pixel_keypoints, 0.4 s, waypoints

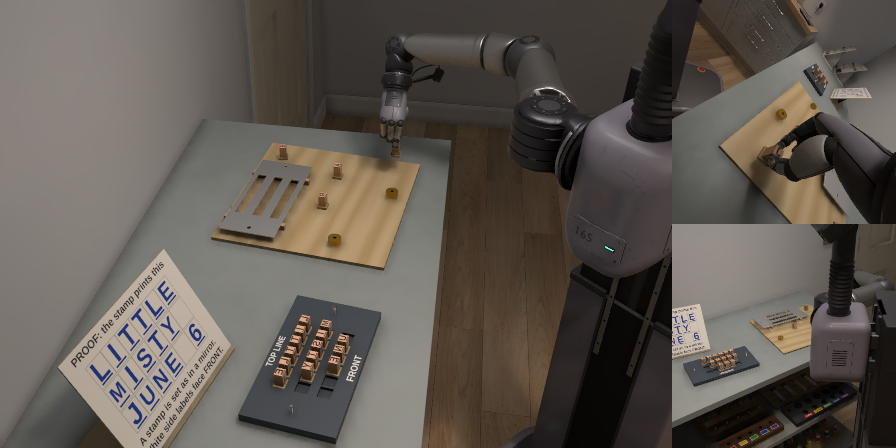R 128 -170 1661, 0 80 60, -21 59 -78, 3, tips 12 27 104, 13 50 105, 6 37 58, -8 34 51. Base. Camera 935, 0 -80 -61

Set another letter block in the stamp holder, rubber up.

R523319451523394452522401455t501513496i502487495m500500497r500500497 B500500500
